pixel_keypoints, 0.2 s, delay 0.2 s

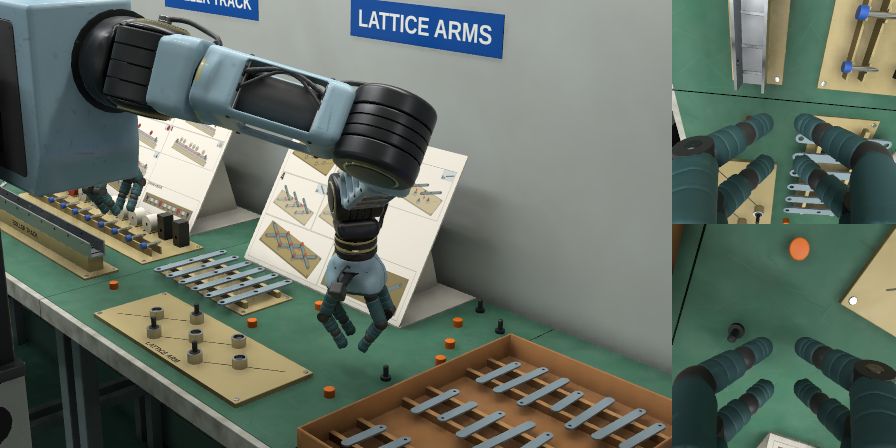R 30 161 1397, 1 91 41, -95 -12 30, 15, tips 19 -16 131, 19 16 131, -19 16 131, -19 -16 131. L -398 -34 1745, 9 97 23, 68 -23 69, 14, tips 19 15 131, 19 -15 131, -19 -15 131, -19 15 131. Base. Camera 662, 1 -95 -32

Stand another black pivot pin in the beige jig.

R554569498564681498544676498t500500500i500500500m500500500r500501500 L273373500291467501273475499t500500500i500500500m500500500r500501500 B500500500
